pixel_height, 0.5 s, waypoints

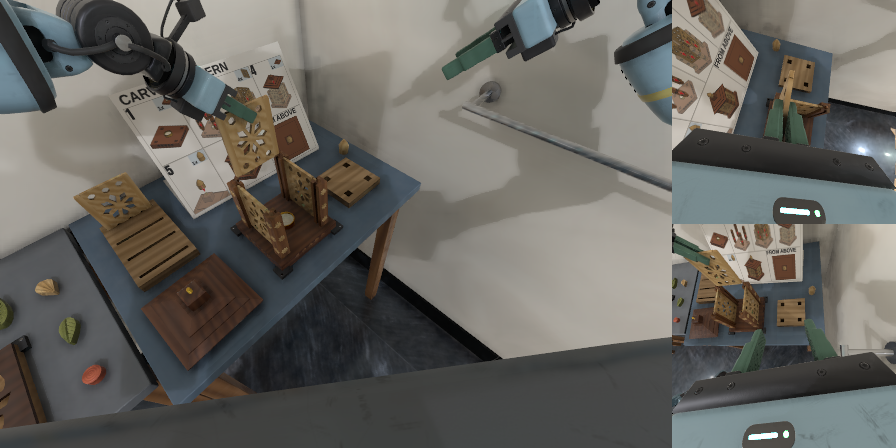R 191 186 465, -60 70 38, 55 1 84, 55. L -159 269 458, 46 74 49, 72 1 -69, 6. Base. Head -7 52. Camera 550, 0 79 62, 100 0 0

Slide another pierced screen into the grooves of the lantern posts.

R458061364 L247118270500500500494 B500500500
